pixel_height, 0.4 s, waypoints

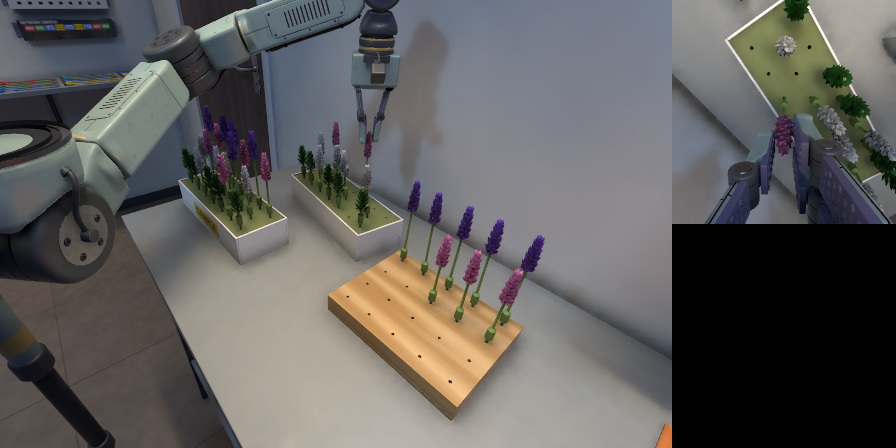R 74 236 679, 0 100 0, -100 0 3, 14. Base. Camera 461, 1 56 83, 100 -2 0

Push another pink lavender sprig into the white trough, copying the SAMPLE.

R368138212500500499497 B500500500
